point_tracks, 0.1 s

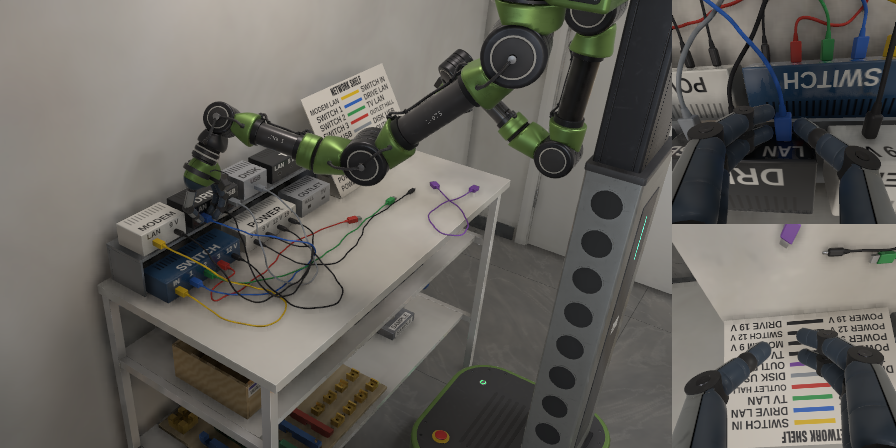R 271 -298 2056, -39 62 68, -58 41 -71, 25, tips 0 -21 146, 12 20 146, -12 21 147. L -305 -22 1669, -2 81 58, -70 40 -59, 19, tips 0 18 145, 12 -18 146, -12 -18 146. Base. Camera 1764, 3 -86 -51
0: (449.0, 89.3, 1.974)
1: (432.2, 118.0, 2.071)
2: (424.7, 122.7, 2.040)
3: (0.000, -0.021, 0.146)
4: (0.012, 0.020, 0.146)
5: (-0.012, 0.021, 0.147)
10: (200.9, 170.1, 1.599)
11: (198.9, 217.0, 1.657)
12: (212.1, 210.6, 1.680)
13: (0.000, 0.018, 0.145)
14: (0.012, -0.018, 0.146)
15: (-0.012, -0.018, 0.146)
base: (0.000, 0.000, 0.000)

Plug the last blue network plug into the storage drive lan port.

0: (449.0, 89.3, 1.974)
1: (432.3, 118.1, 2.072)
2: (424.7, 122.8, 2.040)
4: (0.012, 0.021, 0.147)
5: (-0.012, 0.020, 0.147)
10: (209.2, 161.4, 1.592)
11: (205.2, 209.1, 1.650)
12: (222.4, 201.9, 1.675)
13: (0.000, 0.022, 0.146)
14: (0.012, -0.022, 0.146)
15: (-0.012, -0.021, 0.146)
